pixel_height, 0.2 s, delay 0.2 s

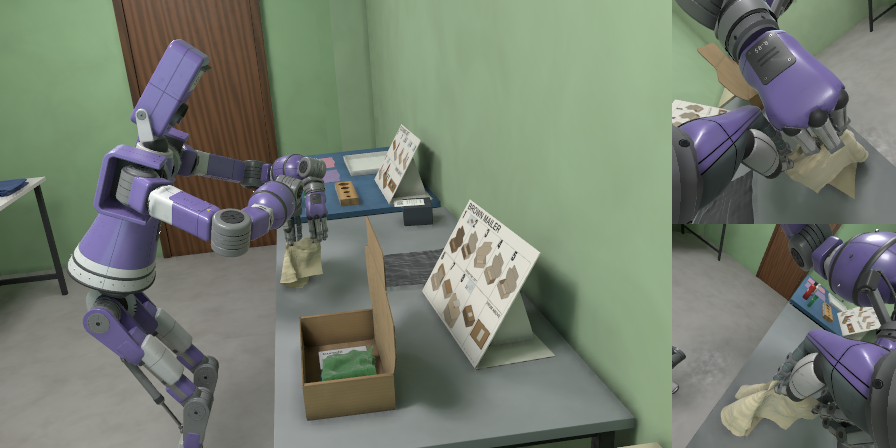R -199 635 1727, 0 100 1, -9 -1 100, 0, tips 15 39 124, 23 50 125, 5 50 126, -12 47 122. L -121 635 1730, 0 100 -1, -9 1 100, 0, tips 16 -39 124, 22 -51 126, 4 -51 125, -12 -47 122. Base. Camera 779, -3 33 95, 100 9 0

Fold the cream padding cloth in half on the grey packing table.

R289232167500500500500t504530485i496483491m500489494r500500500 L314230166500500500500t503472487i496521490m501508496r500499500 B500500500
